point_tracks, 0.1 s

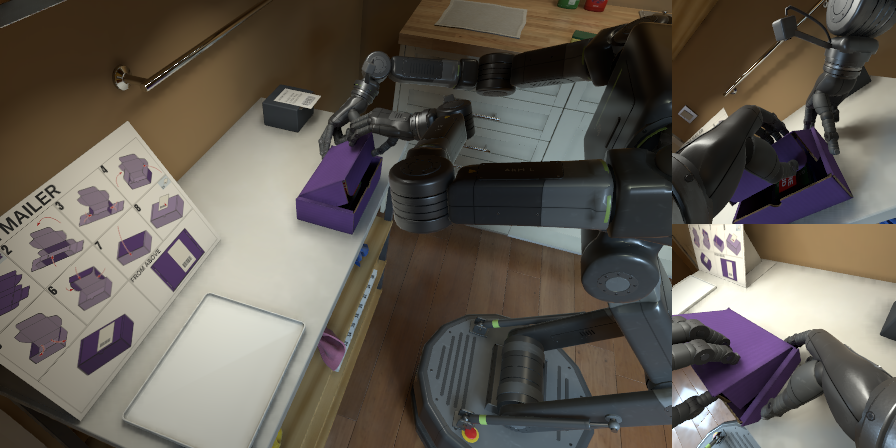R 31 -182 1121, 17 98 2, -98 17 12, 96, tips 15 -12 123, 24 108 124, 6 107 125, -10 40 66, -22 39 59. L 69 -186 1037, -49 48 73, 79 59 15, 40, tips 15 -19 124, 21 -73 125, 4 -73 125, -12 -74 122, -27 -76 109. Base. Camera 1539, 2 -71 -70
0: (339.1, 103.5, 1.119)
1: (370.1, 146.4, 1.114)
2: (324.8, 155.1, 1.129)
3: (0.015, -0.012, 0.123)
4: (0.024, 0.108, 0.124)
5: (0.006, 0.107, 0.125)
6: (-0.010, 0.040, 0.066)
7: (-0.022, 0.039, 0.059)
10: (395.3, 108.8, 0.950)
11: (374.8, 150.9, 1.042)
12: (354.6, 135.1, 1.033)
13: (0.015, -0.019, 0.124)
14: (0.021, -0.073, 0.125)
15: (0.004, -0.073, 0.125)
16: (-0.012, -0.074, 0.122)
17: (-0.027, -0.076, 0.109)
base: (0.000, 0.000, 0.000)

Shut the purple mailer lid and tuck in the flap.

0: (339.0, 103.8, 1.119)
1: (370.0, 146.6, 1.114)
2: (324.9, 155.4, 1.129)
3: (0.015, -0.011, 0.124)
4: (0.024, 0.104, 0.124)
5: (0.006, 0.106, 0.125)
7: (-0.021, 0.039, 0.059)
10: (385.4, 105.5, 0.953)
11: (371.0, 150.1, 1.043)
12: (350.2, 136.7, 1.040)
13: (0.015, -0.021, 0.124)
15: (0.004, -0.072, 0.125)
